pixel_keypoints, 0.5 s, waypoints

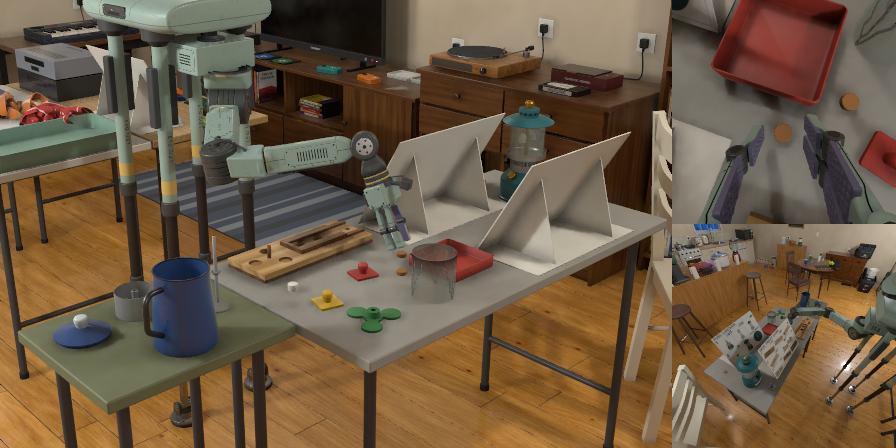R 158 35 2279, 36 92 15, -48 32 -82, 46. Base. Camera 920, 0 -93 -37

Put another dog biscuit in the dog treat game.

R547466503570525503559539503 B500500500
